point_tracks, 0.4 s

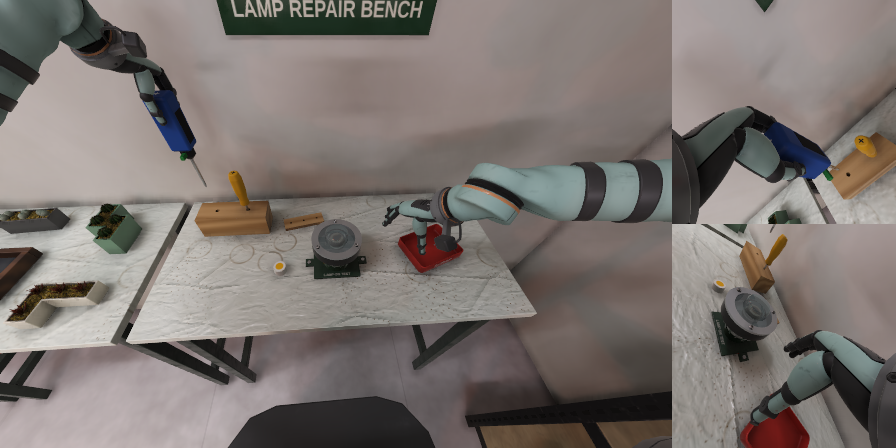R 145 25 495, -1 67 74, -61 -59 53, 81, tips 13 -10 103, 18 89 104, 3 90 105. L -329 -217 452, -1 67 74, 6 74 -67, 36, tips 13 -13 105, 18 -62 106, 3 -62 105. Base. Head -4 40. Camera 536, 1 -67 -74
0: (418.3, 191.3, 0.406)
1: (421.6, 249.9, 0.469)
2: (385.7, 220.6, 0.522)
3: (0.013, -0.010, 0.103)
4: (0.018, 0.089, 0.104)
5: (0.003, 0.090, 0.105)
10: (125.9, 33.4, 0.363)
11: (160.3, 118.2, 0.433)
12: (172.6, 106.2, 0.470)
13: (0.013, -0.013, 0.105)
14: (0.018, -0.062, 0.106)
15: (0.003, -0.062, 0.105)
base: (0.000, 0.000, 0.000)
head: (-0.077, 0.700)

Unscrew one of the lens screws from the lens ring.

0: (418.6, 191.5, 0.406)
1: (421.8, 250.1, 0.468)
2: (385.9, 220.8, 0.521)
10: (139.7, -0.6, 0.309)
11: (177.6, 100.7, 0.385)
12: (187.4, 91.6, 0.412)
13: (0.016, -0.046, 0.094)
14: (0.017, -0.038, 0.098)
15: (0.004, -0.052, 0.102)
head: (-0.075, 0.699)
